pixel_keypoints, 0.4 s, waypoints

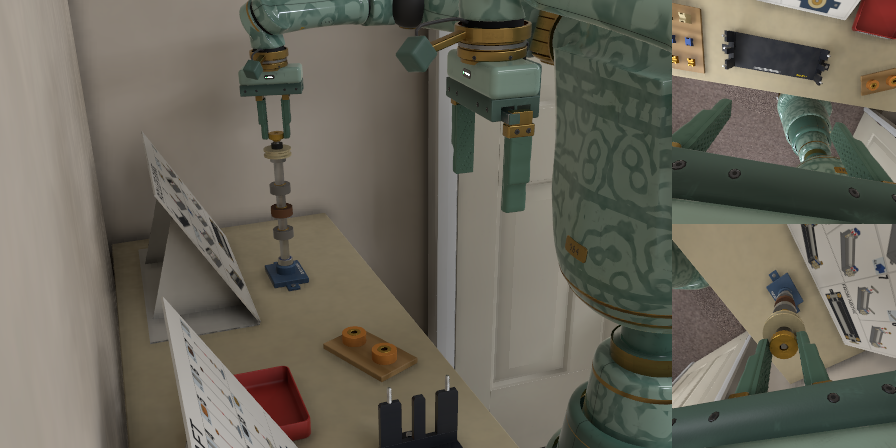R -111 -171 1439, 6 92 38, -100 4 6, 29. L 149 -45 770, 4 93 38, -24 -36 90, 110. Base. Camera 671, -4 -93 -37

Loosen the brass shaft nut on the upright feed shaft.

R434266499448357511431366489 L653250500 B500500500
